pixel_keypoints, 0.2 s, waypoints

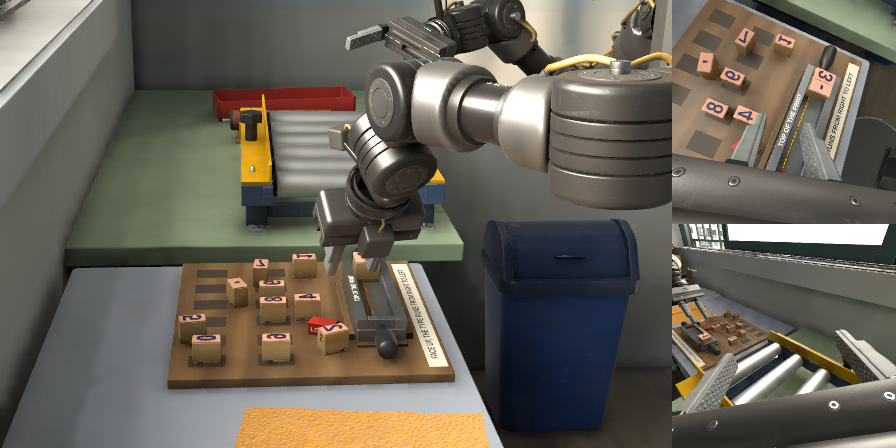R 69 -258 1616, -71 34 -62, -69 -51 51, 110. L 18 44 1201, -18 56 81, 96 -7 27, 39. Base. Camera 512, 2 -94 -33

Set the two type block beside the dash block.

R592226500 L534485459527574462479584456
